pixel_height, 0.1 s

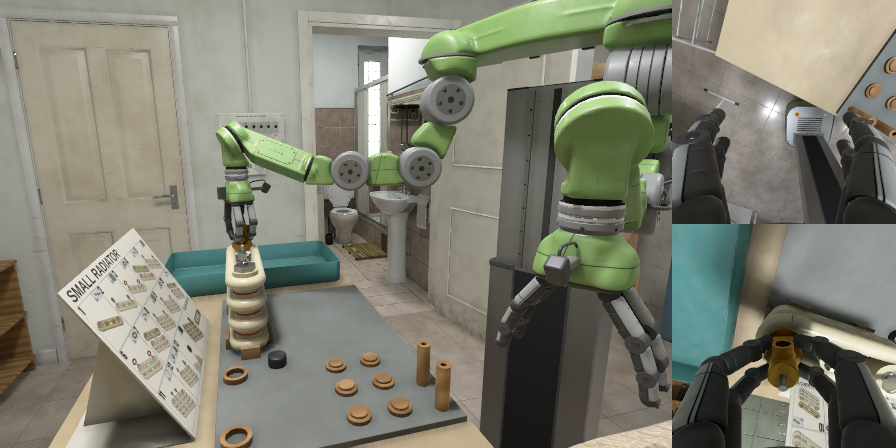R -260 247 1023, 0 100 0, 55 0 -83, 21, tips 19 -19 145, 18 18 145, -18 18 145, -18 -18 146. L 267 247 406, 0 100 0, -64 0 77, 126, tips 18 74 147, 18 -74 147, -18 -74 147, -18 74 147. Base. Camera 458, 0 21 98, 100 2 0

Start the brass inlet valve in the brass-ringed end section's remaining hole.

R240235211499558500485t499513495i501480492m501482493r501520492 L573355211500500500500 B500500500
